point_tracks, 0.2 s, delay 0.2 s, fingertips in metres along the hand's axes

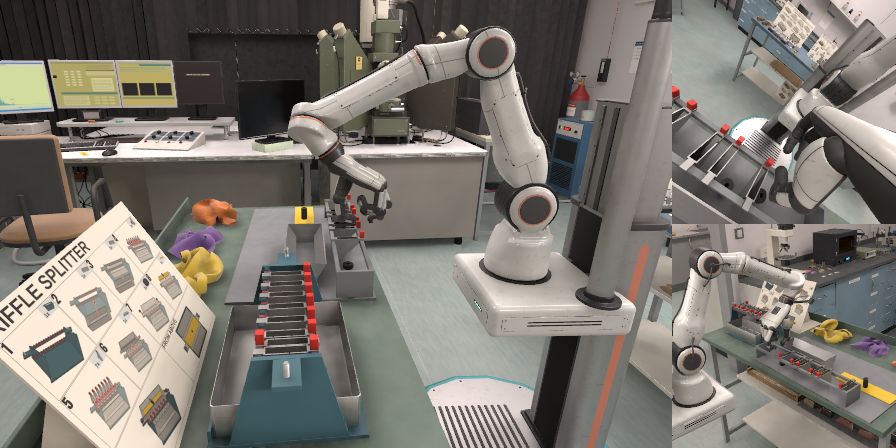R 67 1 1113, 0 94 33, 99 -4 12, 13, tips 25 42 154, 25 91 157, 9 62 105, -14 57 93, -30 55 85. Base. Camera 509, 1 -94 -35
0: (362.0, 177.6, 1.073)
1: (354.7, 223.5, 1.111)
2: (367.4, 223.0, 1.115)
3 thumb: (0.025, 0.042, 0.154)
4 index: (0.025, 0.091, 0.157)
5 middle: (0.009, 0.062, 0.105)
6 ring: (-0.014, 0.057, 0.093)
7 little: (-0.030, 0.055, 0.085)
base: (0.000, 0.000, 0.000)

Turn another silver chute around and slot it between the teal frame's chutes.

0: (362.8, 183.9, 1.090)
1: (355.5, 228.9, 1.129)
2: (368.2, 228.5, 1.131)
3 thumb: (0.024, 0.042, 0.154)
4 index: (0.025, 0.091, 0.156)
6 ring: (-0.014, 0.058, 0.093)
7 little: (-0.030, 0.056, 0.084)
